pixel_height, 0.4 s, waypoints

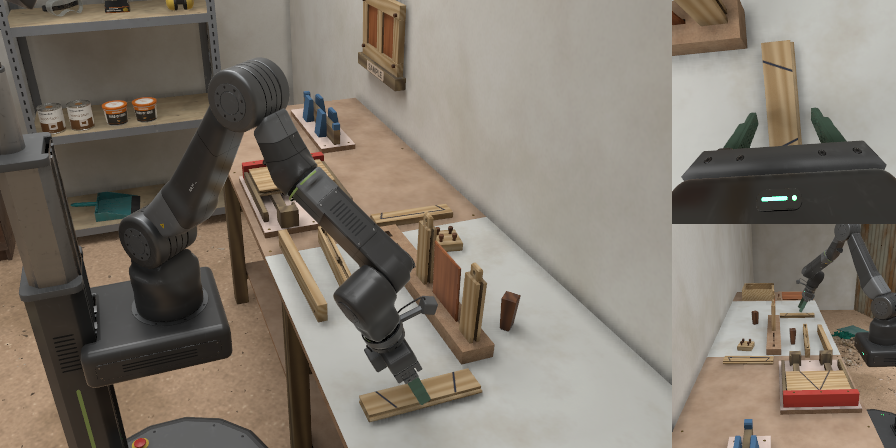R 129 809 854, 40 90 14, 32 0 -95, 77. Base. Camera 864, 0 50 87, 100 1 0

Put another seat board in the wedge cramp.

R418390020500500500500 B500500500
